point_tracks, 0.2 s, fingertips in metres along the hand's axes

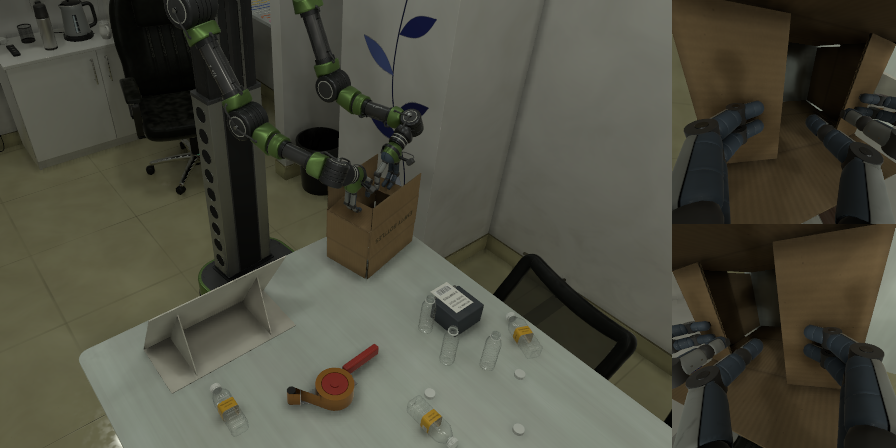R 86 -78 1922, 22 56 80, -60 72 -34, 45, tips 0 -32 146, 12 30 146, -12 29 146. L 161 -136 1998, -26 90 35, -59 14 -80, 46, tips 0 33 146, 12 -30 146, -12 -30 146. Base. Camera 2131, 2 -78 -62
0: (353.8, 177.3, 1.826)
1: (366.4, 192.8, 1.933)
2: (355.0, 206.5, 1.912)
3 thumb: (0.000, -0.032, 0.146)
4 index: (0.012, 0.030, 0.146)
5 middle: (-0.012, 0.029, 0.146)
10: (391.6, 151.4, 1.955)
11: (376.3, 184.8, 1.972)
12: (386.3, 183.1, 2.024)
13 thumb: (0.000, 0.033, 0.146)
14 index: (0.012, -0.030, 0.146)
15 middle: (-0.012, -0.030, 0.146)
base: (0.000, 0.000, 0.000)

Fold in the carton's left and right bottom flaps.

0: (348.4, 164.0, 1.789)
1: (363.0, 181.6, 1.891)
2: (351.8, 193.2, 1.875)
3 thumb: (0.000, -0.028, 0.146)
4 index: (0.012, 0.026, 0.147)
5 middle: (-0.012, 0.025, 0.146)
10: (390.7, 145.3, 1.917)
11: (375.9, 181.6, 1.925)
12: (392.1, 176.9, 2.001)
13 thumb: (0.000, 0.051, 0.146)
14 index: (0.012, -0.054, 0.146)
15 middle: (-0.012, -0.054, 0.146)
